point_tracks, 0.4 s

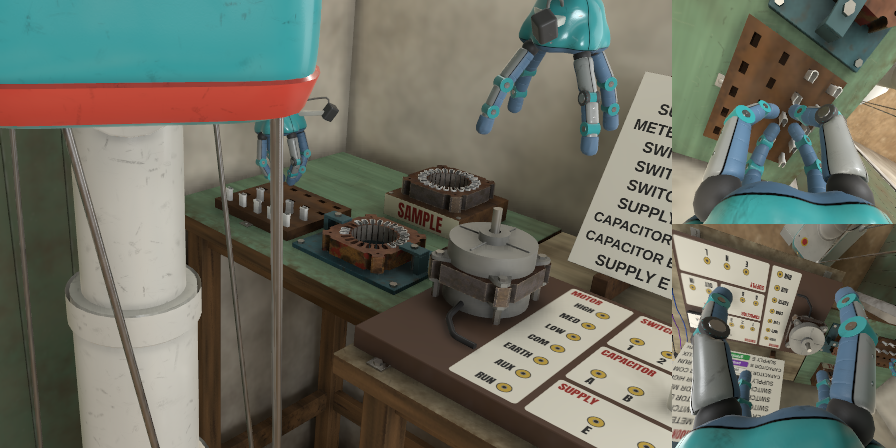R 218 -105 806, -6 92 40, -28 -40 87, 126, tips 0 -73 123, 72 0 123, 0 72 123, -72 0 123. L -85 -80 1331, 8 95 30, 53 21 -82, 19, tips 0 16 123, 16 0 123, 0 -16 123, -16 0 123. Base. Camera 534, 6 -92 -40
0: (569.5, 0.0, 0.758)
1: (588.7, 142.7, 0.742)
2: (514.2, 101.8, 0.869)
3: (0.000, -0.073, 0.123)
4: (0.072, 0.000, 0.123)
5: (0.000, 0.072, 0.123)
6: (-0.072, 0.000, 0.123)
10: (277.3, 105.0, 1.296)
11: (290.3, 177.7, 1.315)
12: (279.2, 174.0, 1.347)
13: (0.000, 0.016, 0.123)
14: (0.016, 0.000, 0.123)
15: (0.000, -0.016, 0.123)
16: (-0.016, 0.000, 0.123)
base: (0.000, 0.000, 0.000)

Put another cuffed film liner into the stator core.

0: (569.4, 0.1, 0.758)
1: (588.6, 142.8, 0.742)
2: (514.1, 101.9, 0.869)
10: (250.1, 103.0, 1.327)
11: (267.1, 173.2, 1.346)
12: (252.4, 171.6, 1.373)
